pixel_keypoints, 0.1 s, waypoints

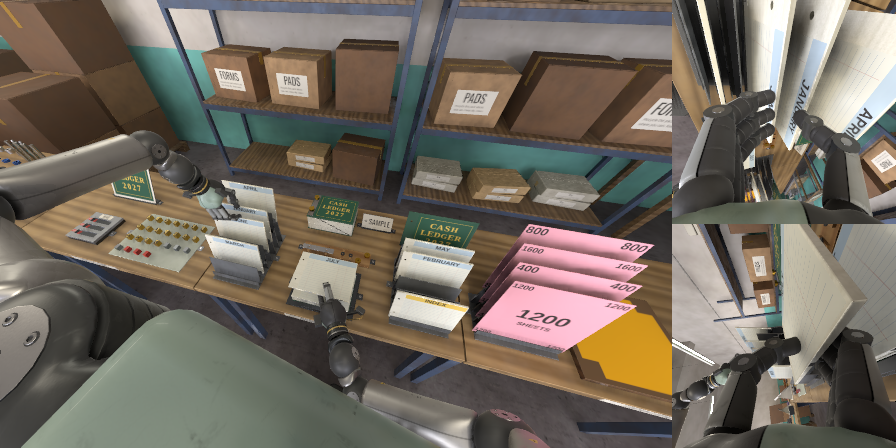R -34 201 742, -24 -61 76, 4 77 64, 0, tips 0 10 133, 23 27 147, 0 27 147, -23 27 147. L -359 -48 787, 23 40 88, 14 -91 38, 21, tips 0 20 145, 23 -18 146, 0 -18 146, -23 -18 146. Base. Camera 819, 0 -66 -75

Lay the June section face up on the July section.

R497639500488586499489591499t500510492i500488497m500487497r500488497 L373452506398472503396484508t500499500i500500500m500500500r500500500 B500500500
